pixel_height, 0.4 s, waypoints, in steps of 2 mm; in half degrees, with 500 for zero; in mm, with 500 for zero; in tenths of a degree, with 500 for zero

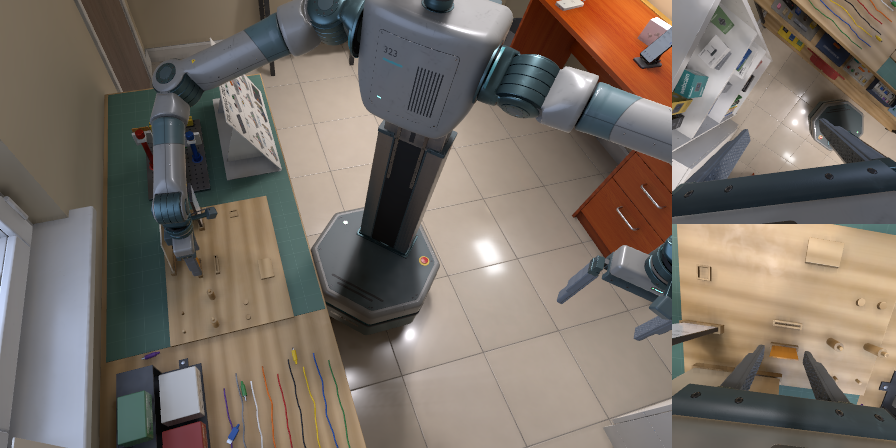R -350 1099 575, 0 100 0, 26 0 -97, 72. L 520 710 280, 0 100 0, -87 0 48, 128. Base. Camera 1928, 4 84 54, 100 -5 0

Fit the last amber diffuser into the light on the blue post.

R195258416500500500475 L600313609500500500500 B500500500
